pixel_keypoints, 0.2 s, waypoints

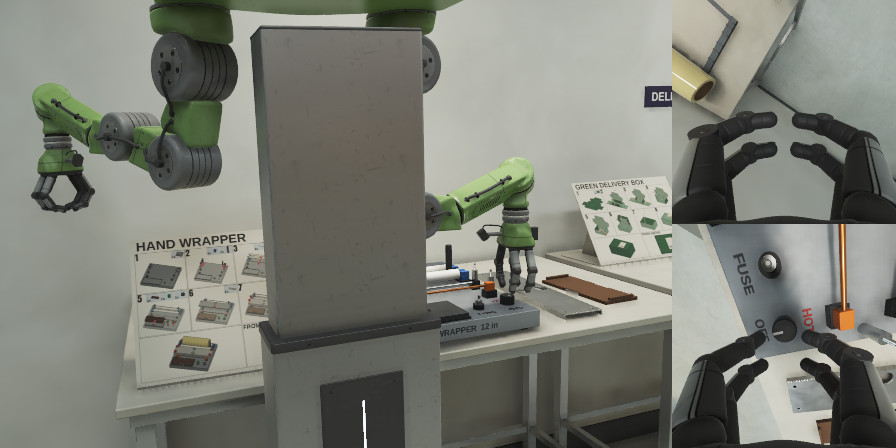R 423 142 1317, 4 99 14, -11 -14 98, 39, tips 18 -28 147, 18 28 147, -18 27 146, -18 -27 146. L -640 -27 1322, 4 99 15, -61 15 -78, 14, tips 18 15 131, 18 -15 131, -18 -15 130, -18 15 131. Base. Camera 462, -4 -99 -15

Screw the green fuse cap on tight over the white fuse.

R677510500681588503671581497t500503499i500495499m500497499r500504500 L225406500t500500500i500500500m500500500r500500500 B500500500
